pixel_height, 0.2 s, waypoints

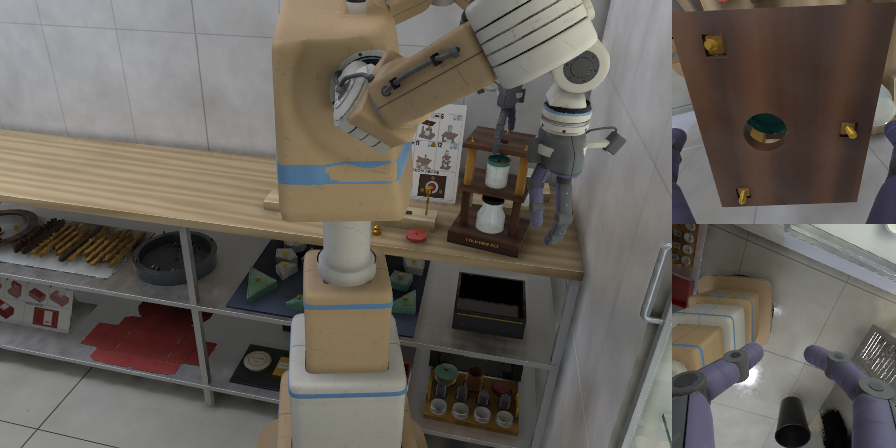R 295 417 729, 0 100 0, 7 0 -100, 33, tips 0 -25 146, 0 24 147. L 425 554 1414, 1 100 0, 45 -1 89, 126, tips 0 87 138, 0 -87 139. Base. Camera 838, 0 49 87, 100 0 0

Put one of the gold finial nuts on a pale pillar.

R543225421500500500501t500499500i500500500 L504124322501500500500t500500499i500500500 B500500500
